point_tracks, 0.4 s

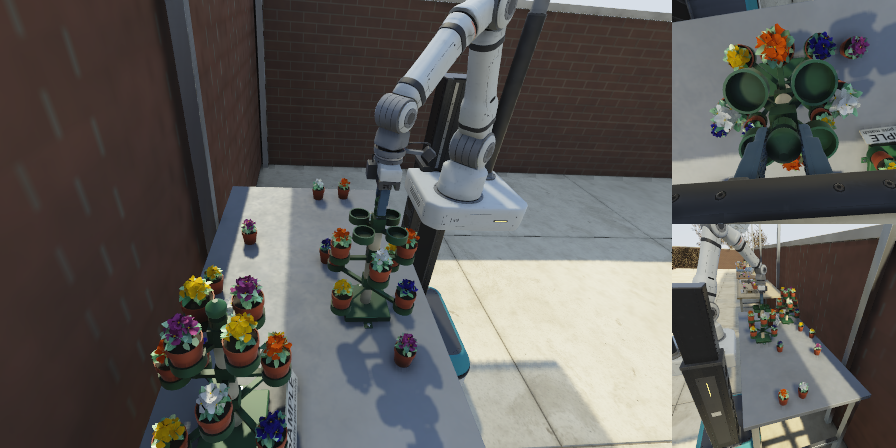R 108 -43 845, -7 83 55, 3 56 -83, 31. Base. Camera 1506, 7 -83 -55
0: (387.1, 159.1, 0.779)
1: (378.0, 199.9, 0.866)
2: (380.9, 210.7, 0.824)
base: (0.000, 0.000, 0.000)

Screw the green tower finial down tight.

0: (387.2, 159.2, 0.779)
1: (381.7, 201.1, 0.863)
2: (377.0, 209.6, 0.828)
